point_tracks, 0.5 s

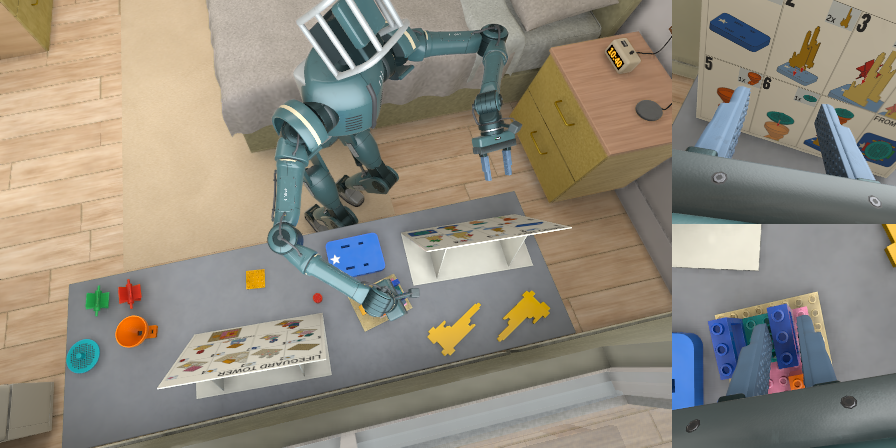R 197 229 1157, 44 13 89, 42 84 -33, 22. L 485 -150 1117, 24 94 25, -96 27 -10, 55. Base. Camera 1256, -2 -36 -93
0: (386.3, 299.2, 1.050)
1: (395.3, 290.9, 1.164)
2: (401.8, 303.3, 1.150)
10: (491.5, 132.8, 1.088)
11: (485.6, 176.1, 1.114)
12: (508.5, 169.6, 1.121)
base: (0.000, 0.000, 0.000)

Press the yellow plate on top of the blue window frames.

0: (386.5, 298.8, 1.050)
1: (395.4, 290.6, 1.164)
2: (402.0, 303.0, 1.150)
10: (491.5, 132.9, 1.088)
11: (485.6, 176.2, 1.114)
12: (508.4, 169.7, 1.121)
